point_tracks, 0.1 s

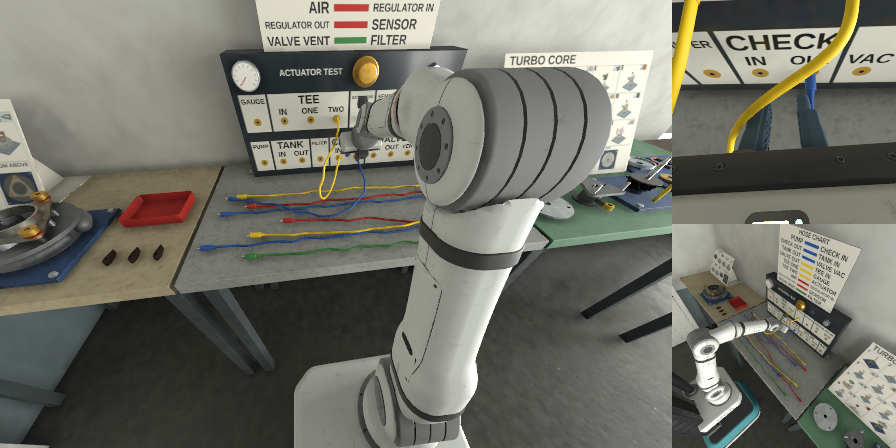R 53 -233 726, -15 -1 99, 98 -16 15, 23. Base. Camera 1278, 0 -72 -69
0: (361.2, 137.6, 0.607)
1: (344.9, 151.9, 0.723)
2: (357.8, 150.5, 0.729)
base: (0.000, 0.000, 0.000)

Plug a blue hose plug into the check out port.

0: (350.4, 137.4, 0.588)
1: (331.2, 153.9, 0.698)
2: (344.0, 151.4, 0.709)
